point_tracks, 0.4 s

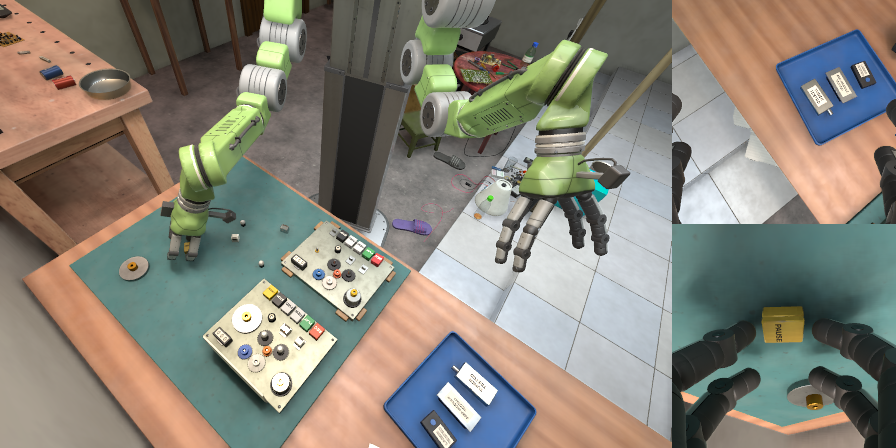R -357 47 735, -48 60 64, 24 79 -57, 36, tips 18 -25 147, 18 26 147, -18 25 147, -18 -25 147. L 335 43 499, 9 96 25, -97 14 -20, 126, tips 18 74 147, 18 -74 147, -18 -74 147, -18 74 147. Base. Camera 1518, 8 -60 -80
0: (189.6, 210.8, 0.658)
1: (180.4, 233.7, 0.751)
2: (179.5, 253.7, 0.719)
3: (0.018, -0.025, 0.147)
4: (0.018, 0.026, 0.147)
5: (-0.018, 0.025, 0.147)
6: (-0.018, -0.025, 0.147)
10: (555.9, 173.5, 0.469)
11: (509.7, 258.4, 0.484)
12: (587.8, 243.3, 0.513)
13: (0.018, 0.074, 0.147)
14: (0.018, -0.074, 0.147)
15: (-0.018, -0.074, 0.147)
16: (-0.018, 0.074, 0.147)
base: (0.000, 0.000, 0.000)

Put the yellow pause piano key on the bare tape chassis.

0: (190.3, 212.0, 0.661)
1: (181.1, 235.1, 0.753)
2: (180.2, 254.2, 0.723)
3: (0.018, -0.024, 0.147)
4: (0.018, 0.023, 0.147)
5: (-0.018, 0.024, 0.147)
6: (-0.018, -0.024, 0.147)
10: (555.8, 173.4, 0.469)
11: (509.6, 258.3, 0.484)
12: (587.7, 243.3, 0.513)
